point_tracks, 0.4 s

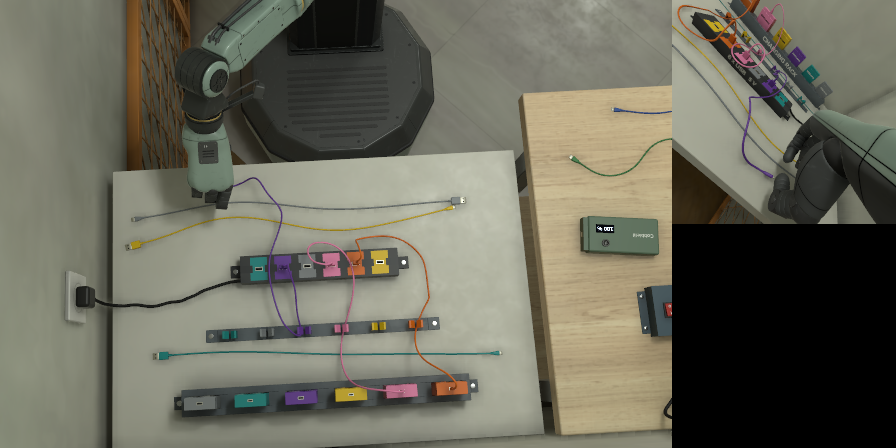R -228 -81 1417, -18 21 96, 11 97 -20, 10, tips 22 35 129, 24 75 130, 8 53 90, -13 48 80. Base. Camera 2269, 0 -20 -98
0: (217.3, 162.4, 1.301)
1: (215.2, 173.3, 1.419)
2: (216.4, 188.2, 1.414)
3: (0.022, 0.035, 0.129)
4: (0.024, 0.075, 0.130)
5: (0.008, 0.053, 0.090)
6: (-0.013, 0.048, 0.080)
base: (0.000, 0.000, 0.000)

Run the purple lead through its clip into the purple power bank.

0: (217.8, 163.7, 1.310)
1: (215.8, 175.4, 1.428)
2: (216.9, 188.5, 1.422)
3: (0.022, 0.038, 0.128)
4: (0.024, 0.072, 0.130)
5: (0.008, 0.052, 0.089)
6: (-0.013, 0.049, 0.079)
